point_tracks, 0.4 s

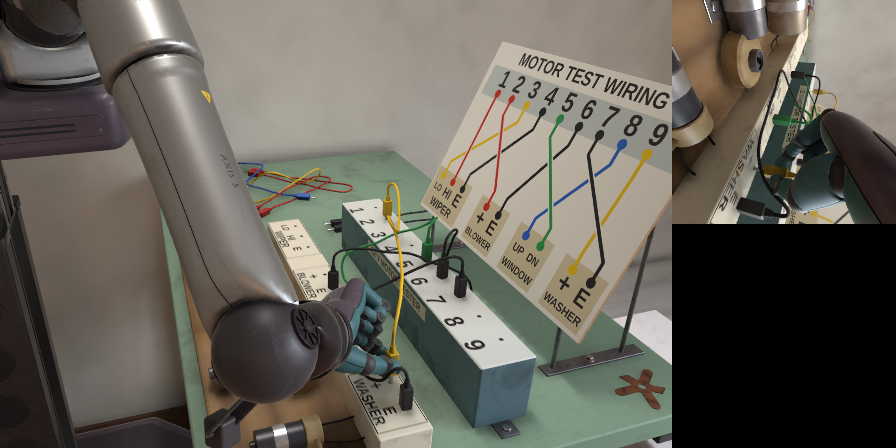R 54 144 635, 72 46 52, -31 -46 83, 0, tips 15 37 124, 16 59 126, 7 45 63, -10 43 56, -22 42 51. Base. Camera 489, 0 -90 -43
0: (301.0, 315.4, 0.573)
1: (389.1, 364.1, 0.627)
2: (382.0, 351.9, 0.643)
3: (0.015, 0.037, 0.124)
4: (0.016, 0.059, 0.126)
5: (0.007, 0.045, 0.063)
6: (-0.010, 0.043, 0.056)
7: (-0.022, 0.042, 0.051)
base: (0.000, 0.000, 0.000)

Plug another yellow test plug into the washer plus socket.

0: (300.7, 317.4, 0.574)
1: (388.6, 365.9, 0.628)
2: (381.6, 353.7, 0.645)
3: (0.018, 0.063, 0.112)
4: (0.021, 0.031, 0.112)
base: (0.000, 0.000, -0.001)
